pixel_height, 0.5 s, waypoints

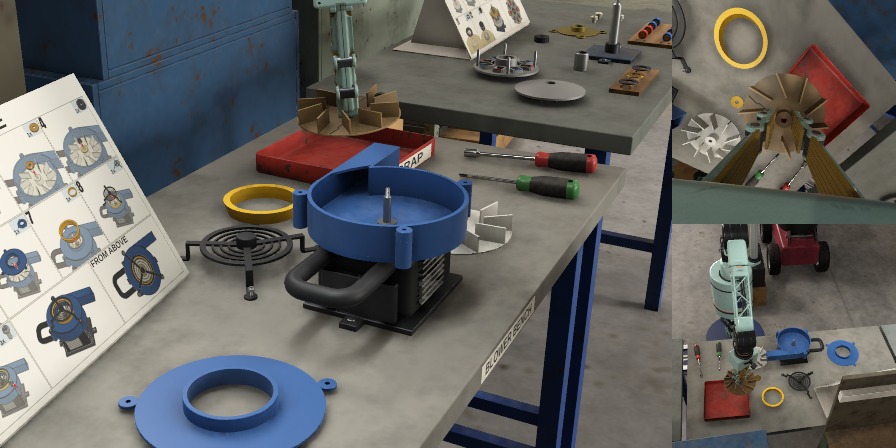R 20 457 1548, 9 99 6, -5 -6 100, 31. Base. Camera 603, 0 40 92, 100 0 0

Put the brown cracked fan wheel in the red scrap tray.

R339112094502547501492 B500500500
